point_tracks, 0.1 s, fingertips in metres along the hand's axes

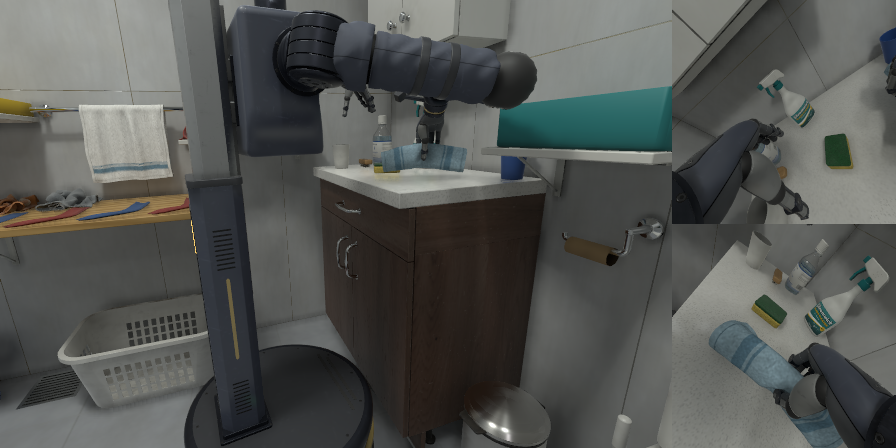R 269 -209 1020, 3 97 26, 5 -26 96, 10, tips 16 37 123, 21 61 125, 4 63 124, -13 60 122, -27 61 110. L 85 -415 1217, 16 94 31, -90 27 -35, 96, tips 15 12 123, 21 -106 124, 4 -107 125, -12 -107 121, -28 -101 104. Base. Camera 1000, -3 -97 -26
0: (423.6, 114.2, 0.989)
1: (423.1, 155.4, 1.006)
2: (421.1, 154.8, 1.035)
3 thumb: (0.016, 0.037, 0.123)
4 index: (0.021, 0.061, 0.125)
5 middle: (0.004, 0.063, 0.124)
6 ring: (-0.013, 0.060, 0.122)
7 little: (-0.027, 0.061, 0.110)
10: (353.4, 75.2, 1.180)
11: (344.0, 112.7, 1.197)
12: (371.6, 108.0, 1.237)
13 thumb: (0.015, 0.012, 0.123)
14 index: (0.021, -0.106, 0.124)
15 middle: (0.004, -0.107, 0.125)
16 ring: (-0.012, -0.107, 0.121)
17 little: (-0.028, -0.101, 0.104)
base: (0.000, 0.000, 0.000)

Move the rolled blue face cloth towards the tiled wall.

0: (425.3, 114.0, 0.996)
1: (424.1, 154.8, 1.018)
2: (423.4, 154.4, 1.037)
3 thumb: (0.017, 0.045, 0.120)
4 index: (0.021, 0.054, 0.123)
6 ring: (-0.013, 0.059, 0.122)
10: (353.4, 75.2, 1.180)
11: (344.0, 112.6, 1.197)
12: (371.6, 108.0, 1.237)
17 little: (-0.029, -0.104, 0.102)
